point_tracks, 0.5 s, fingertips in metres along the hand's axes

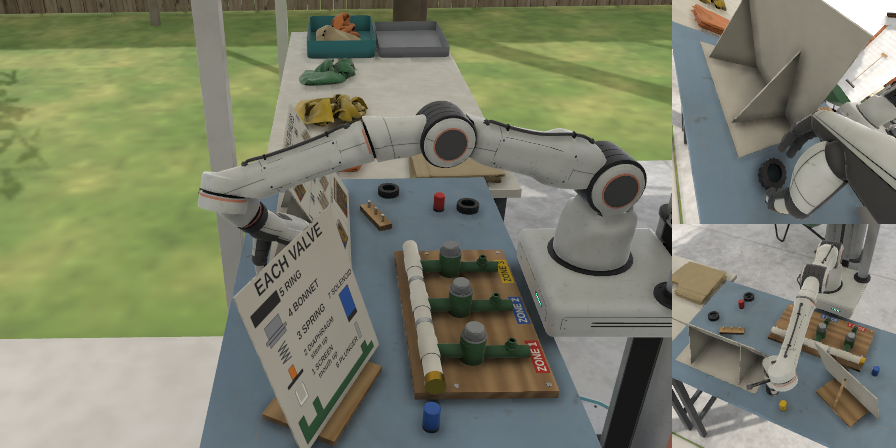R -106 113 1427, 1 86 51, 80 -32 51, 68, tips 21 22 177, 34 111 178, 9 111 178, -14 57 94, -30 56 85. Base. Camera 1723, -1 -86 -51
0: (282.3, 227.8, 1.366)
1: (268.0, 283.4, 1.405)
2: (302.3, 268.7, 1.450)
3 thumb: (0.021, 0.022, 0.177)
4 index: (0.034, 0.111, 0.178)
5 middle: (0.009, 0.111, 0.178)
6 ring: (-0.014, 0.057, 0.094)
7 little: (-0.030, 0.056, 0.085)
base: (0.000, 0.000, 0.000)

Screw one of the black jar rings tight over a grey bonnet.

0: (283.2, 237.6, 1.378)
1: (268.9, 292.5, 1.416)
2: (302.9, 277.6, 1.461)
6 ring: (-0.014, 0.058, 0.093)
7 little: (-0.030, 0.055, 0.085)
